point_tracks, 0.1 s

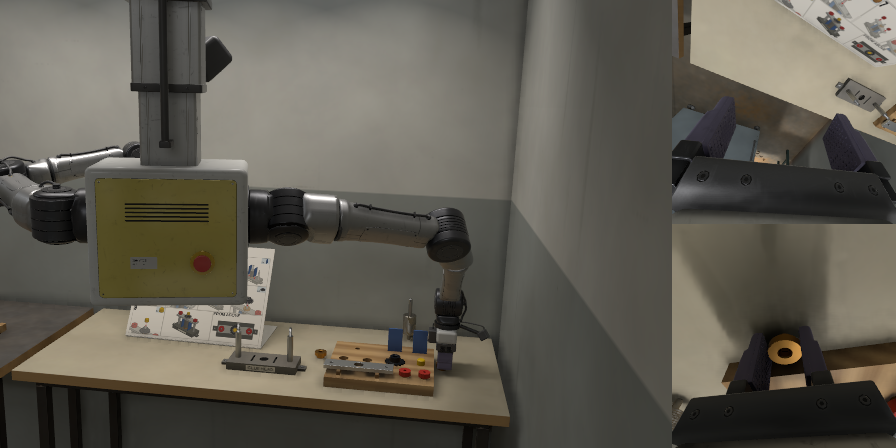R 298 379 1844, -3 98 21, -15 20 -97, 32. L -542 -15 1842, -3 98 20, 99 1 12, 94. Base. Camera 760, 3 -98 -20
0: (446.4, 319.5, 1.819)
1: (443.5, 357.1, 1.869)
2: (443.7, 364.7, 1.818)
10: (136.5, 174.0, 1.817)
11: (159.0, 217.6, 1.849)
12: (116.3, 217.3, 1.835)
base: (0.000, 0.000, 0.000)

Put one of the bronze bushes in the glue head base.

0: (446.4, 308.3, 1.813)
1: (443.6, 348.6, 1.847)
2: (443.7, 351.4, 1.828)
10: (136.5, 174.0, 1.817)
11: (159.0, 217.6, 1.849)
12: (116.3, 217.3, 1.834)
